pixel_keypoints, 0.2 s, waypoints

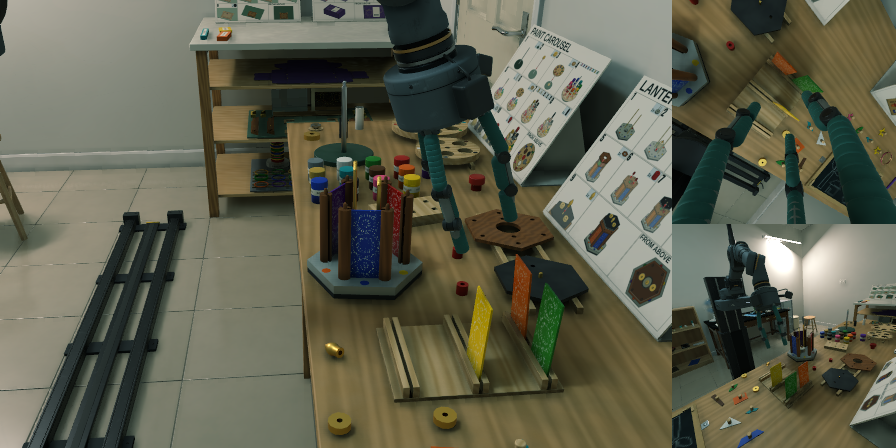R 161 -3 791, 32 85 41, 95 -30 -13, 72. Base. Camera 1360, 0 -90 -43

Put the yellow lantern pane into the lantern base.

R625390476615546478690506482 B500500500
